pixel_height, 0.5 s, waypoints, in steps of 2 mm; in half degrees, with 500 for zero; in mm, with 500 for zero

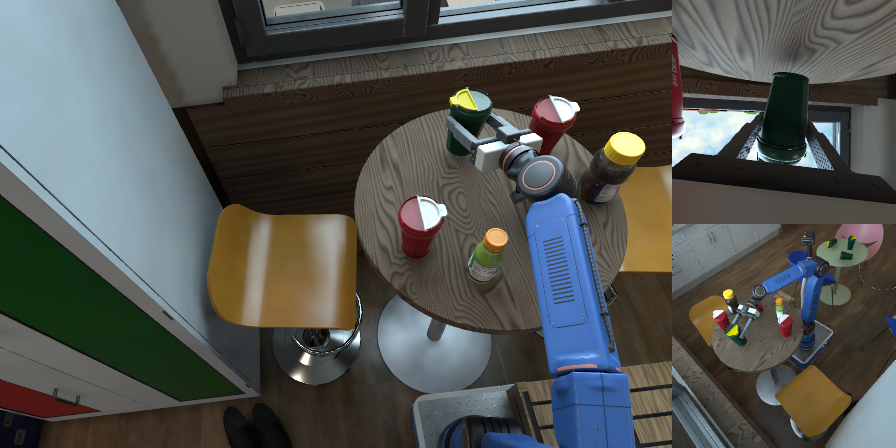R 245 769 720, -33 30 90, -94 -11 -31, 79. Camera 1907, -6 86 51, 100 7 0

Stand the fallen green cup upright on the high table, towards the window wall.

R473125559515505492490
